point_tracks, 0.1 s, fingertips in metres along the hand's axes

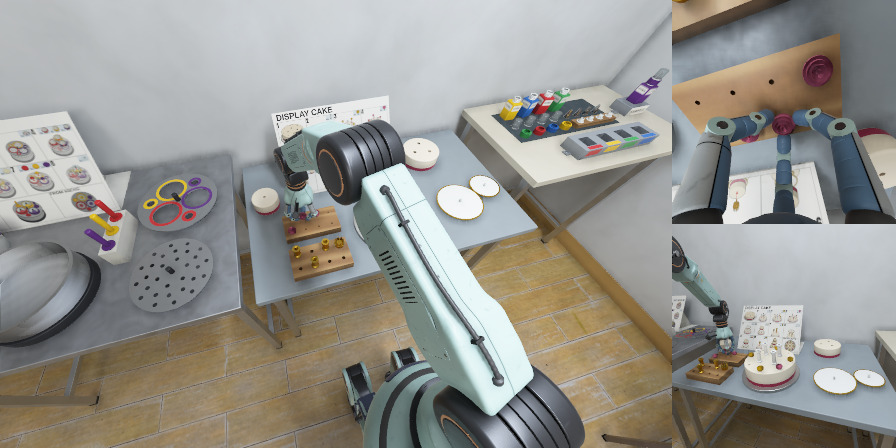R -116 -32 873, 1 57 82, -87 -40 29, 26, tips 0 -21 146, 17 10 147, -18 10 147. Base. Camera 746, 0 -57 -82
0: (297.0, 190.3, 0.775)
1: (307.0, 216.4, 0.867)
2: (296.0, 211.3, 0.880)
3 thumb: (0.000, -0.021, 0.146)
4 index: (0.017, 0.010, 0.147)
5 middle: (-0.018, 0.010, 0.147)
base: (0.000, 0.000, 0.000)

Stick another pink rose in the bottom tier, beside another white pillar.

0: (297.0, 190.3, 0.775)
1: (304.8, 215.4, 0.869)
2: (298.2, 212.3, 0.877)
3 thumb: (0.000, -0.018, 0.146)
4 index: (0.012, 0.007, 0.147)
5 middle: (-0.014, 0.009, 0.147)
